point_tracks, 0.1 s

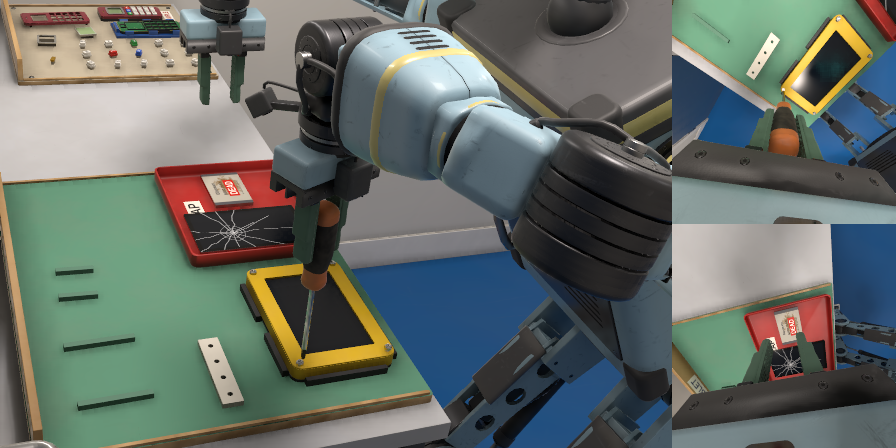R -168 -188 1326, -11 84 53, 93 -11 36, 34. L -20 20 953, -13 84 53, 69 -31 65, 29. Base. Camera 708, 13 -85 -52
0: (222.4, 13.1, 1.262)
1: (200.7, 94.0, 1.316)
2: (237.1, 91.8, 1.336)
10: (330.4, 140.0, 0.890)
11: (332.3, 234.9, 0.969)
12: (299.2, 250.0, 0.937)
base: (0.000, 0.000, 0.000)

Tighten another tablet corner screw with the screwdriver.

0: (222.4, 13.2, 1.262)
1: (200.7, 94.0, 1.317)
2: (237.0, 91.9, 1.336)
10: (330.6, 139.2, 0.889)
11: (318.3, 237.0, 0.961)
12: (312.4, 246.5, 0.944)
